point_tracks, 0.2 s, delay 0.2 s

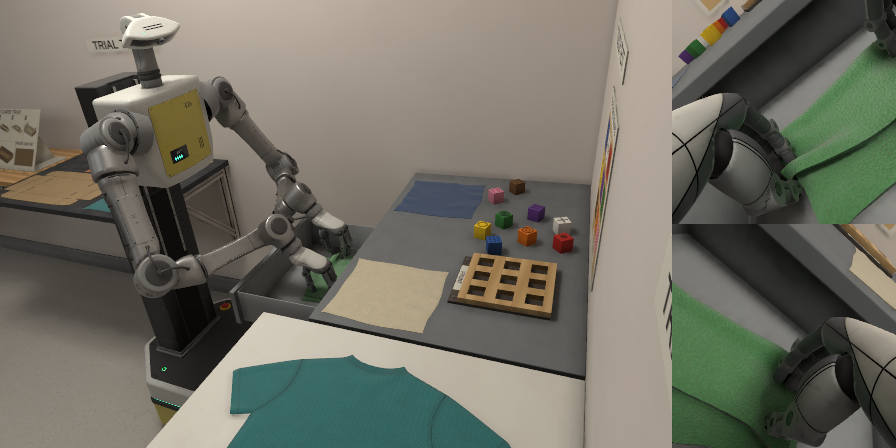R -43 192 1478, 12 88 46, 94 5 -34, 32, tips 15 26 134, 25 75 136, 6 75 135, -11 75 131. L 8 99 1646, 22 88 41, -86 -2 50, 14, tips 16 -34 134, 24 -66 135, 6 -62 135, -11 -58 132. Base. Camera 1528, -11 -88 -47
0: (314.9, 253.2, 1.422)
1: (312.5, 286.7, 1.487)
2: (328.8, 288.3, 1.469)
3: (0.015, 0.026, 0.134)
4: (0.025, 0.075, 0.136)
5: (0.006, 0.075, 0.135)
6: (-0.011, 0.075, 0.131)
10: (329.5, 220.7, 1.596)
11: (333.1, 252.6, 1.654)
12: (342.0, 253.1, 1.637)
13: (0.016, -0.034, 0.134)
14: (0.024, -0.066, 0.135)
15: (0.006, -0.062, 0.135)
16: (-0.011, -0.058, 0.132)
base: (0.000, 0.000, 0.000)

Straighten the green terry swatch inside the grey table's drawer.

0: (314.9, 253.4, 1.423)
1: (312.4, 286.9, 1.487)
2: (328.9, 288.6, 1.469)
5: (0.007, 0.076, 0.135)
10: (330.7, 220.9, 1.594)
11: (336.1, 252.8, 1.649)
12: (341.4, 253.1, 1.639)
13: (0.017, -0.040, 0.134)
14: (0.024, -0.059, 0.135)
15: (0.006, -0.053, 0.135)
16: (-0.011, -0.051, 0.132)
